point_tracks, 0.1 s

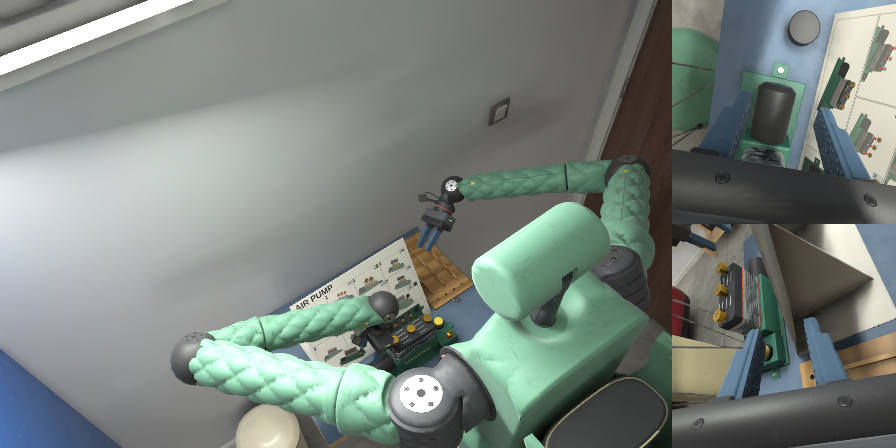R 287 71 1779, -47 88 -2, -43 -21 88, 35. L 99 378 1604, -13 74 66, -53 -61 59, 56. Base. Camera 1636, -10 -64 -76
0: (440.7, 212.3, 1.781)
1: (428.4, 247.0, 1.754)
2: (418.7, 242.8, 1.803)
10: (375.9, 326.6, 1.526)
11: (361.4, 342.4, 1.627)
12: (376.1, 361.7, 1.582)
base: (0.000, 0.000, 0.000)

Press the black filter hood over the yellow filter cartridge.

0: (440.7, 212.3, 1.782)
1: (428.5, 247.0, 1.755)
2: (418.7, 242.9, 1.804)
10: (360.4, 337.3, 1.534)
11: (346.9, 352.4, 1.635)
12: (361.1, 371.9, 1.591)
